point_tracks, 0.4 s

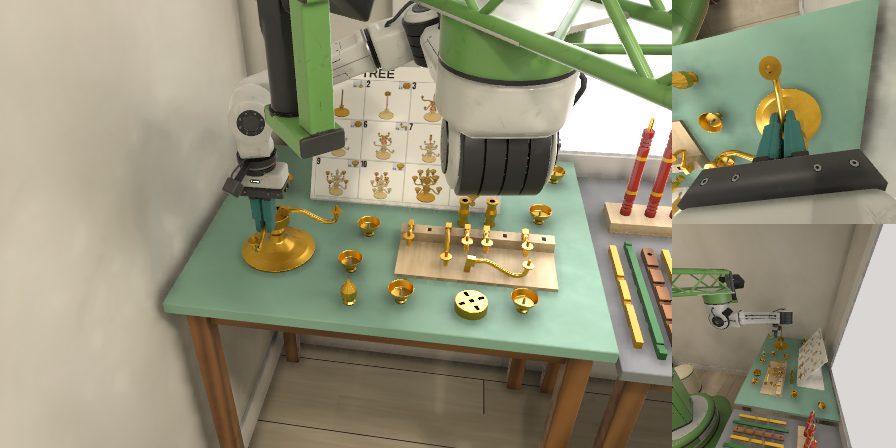R -132 -2 1131, 4 81 59, -98 -9 18, 9. Base. Camera 765, -4 -81 -59
0: (257.4, 166.8, 1.061)
1: (271.9, 222.8, 1.128)
2: (257.3, 221.5, 1.133)
base: (0.000, 0.000, 0.000)

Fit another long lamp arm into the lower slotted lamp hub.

0: (258.1, 170.0, 1.064)
1: (270.3, 225.4, 1.132)
2: (260.1, 224.5, 1.136)
